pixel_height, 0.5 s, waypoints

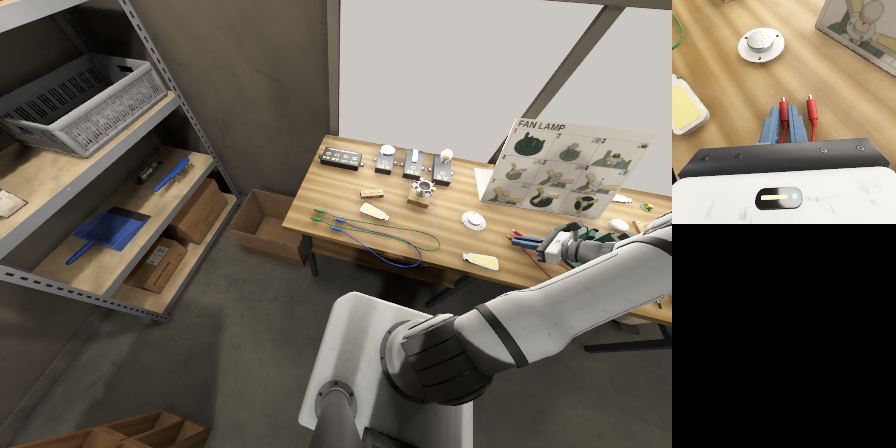R 629 692 368, -48 66 58, 77 0 64, 12. Base. Camera 707, 0 85 53, 100 0 0

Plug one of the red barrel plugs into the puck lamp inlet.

R521235044498501500488 B500500500
